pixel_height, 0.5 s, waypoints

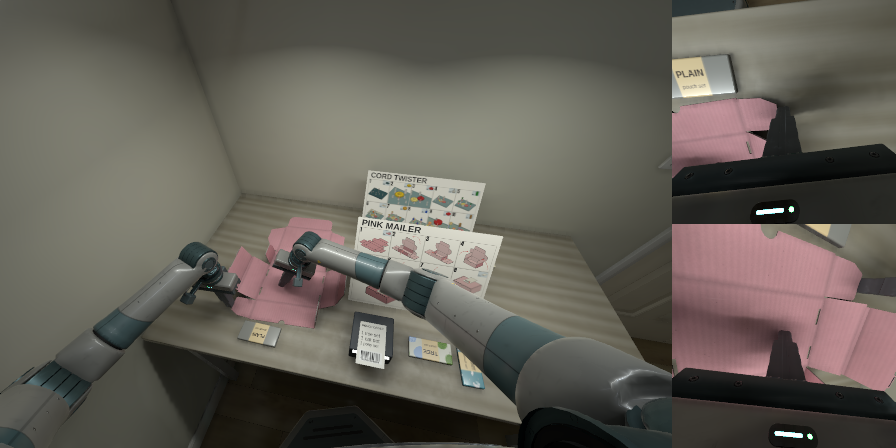R -194 792 450, -44 90 6, -89 -45 13, 0. L -357 785 370, -1 100 0, -99 -1 14, 0. Base. Camera 807, 0 73 68, 100 0 0

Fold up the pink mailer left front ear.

R282284000500500499500 L235296066500500499500 B500500500
